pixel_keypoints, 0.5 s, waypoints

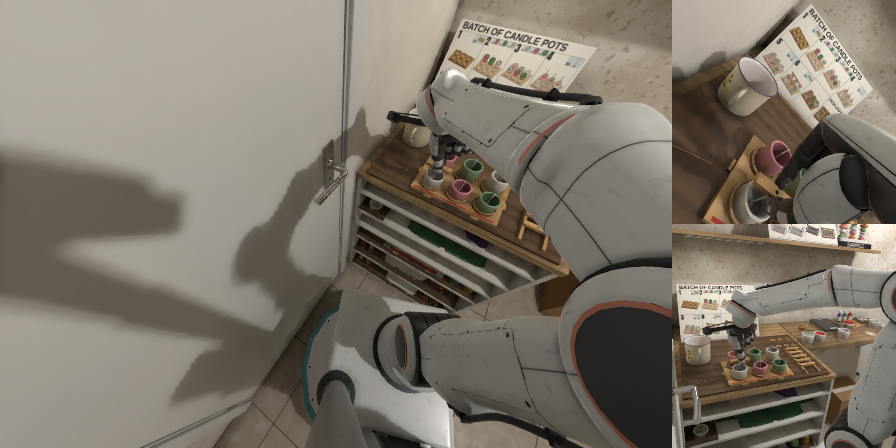R 309 -175 657, 21 56 80, 58 -73 35, 2, tips 21 50 176, 23 83 178, 10 63 92, -14 59 82, -31 59 74. Camera 578, 0 -51 -86

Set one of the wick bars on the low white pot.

R610361517601416517603412512t501506498i500495498m500499500r500500500l501500500
